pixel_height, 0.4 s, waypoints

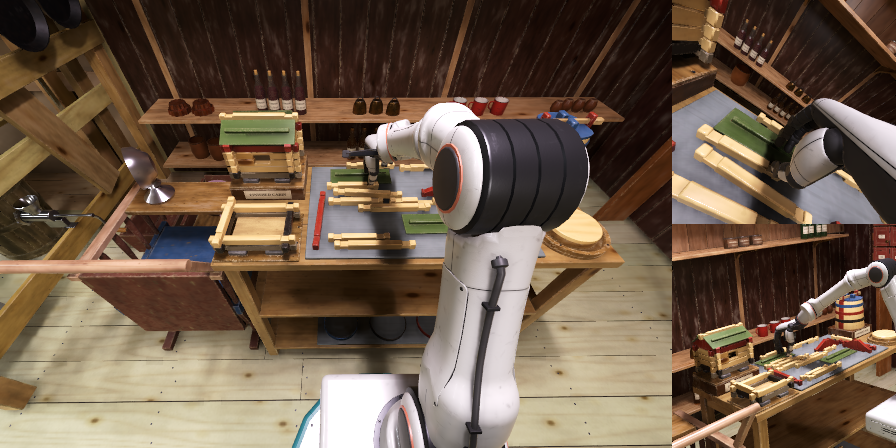R 118 579 748, 0 98 18, 0 -18 98, 27, tips 21 42 177, 34 91 178, 9 90 178, -14 57 94, -30 55 85. Base. Camera 634, 0 74 67, 100 0 0

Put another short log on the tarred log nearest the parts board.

R382172056500500500501t500499500r500500499l500500500 B500500500
